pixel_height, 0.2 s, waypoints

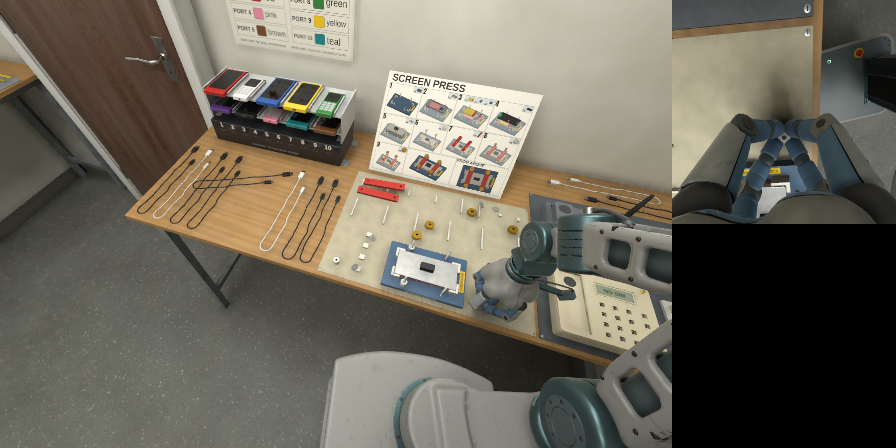R 356 671 269, 0 100 1, -93 0 -37, 10, tips 0 -13 157, 14 0 157, 0 16 157, -16 0 157. Base. Camera 690, 0 80 60, 100 0 0

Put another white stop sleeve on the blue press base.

R486302019500500500490t500508496i488500494m500488495r511500494 B500500500
